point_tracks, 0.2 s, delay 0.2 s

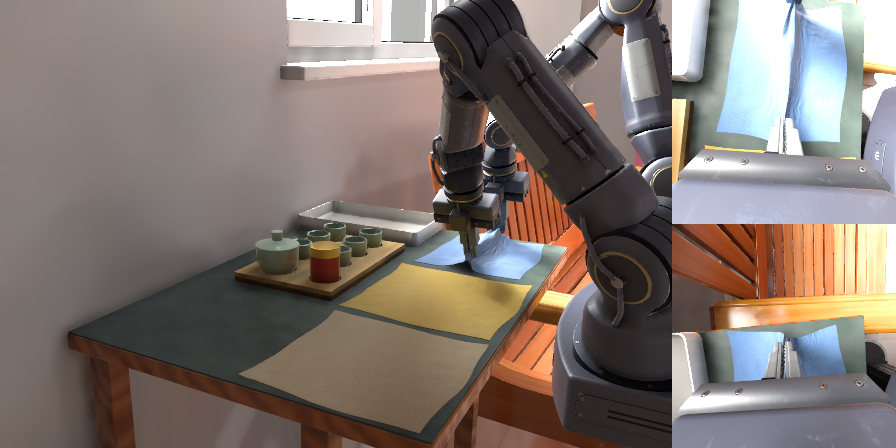R 354 -1 1396, 15 85 51, 87 14 -48, 3. L 257 47 1233, 21 78 59, 87 12 -48, 2. Base. Camera 411, 0 -96 -27
0: (498.3, 173.2, 1.335)
1: (494.2, 222.0, 1.402)
2: (504.7, 223.5, 1.391)
10: (463.9, 196.9, 1.162)
11: (475.7, 248.5, 1.228)
12: (464.4, 246.8, 1.238)
base: (0.000, 0.000, 0.000)

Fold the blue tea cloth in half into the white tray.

0: (498.6, 152.2, 1.325)
1: (493.6, 202.0, 1.393)
2: (505.3, 203.4, 1.381)
10: (466.2, 173.1, 1.152)
11: (477.1, 226.5, 1.217)
12: (466.3, 225.1, 1.227)
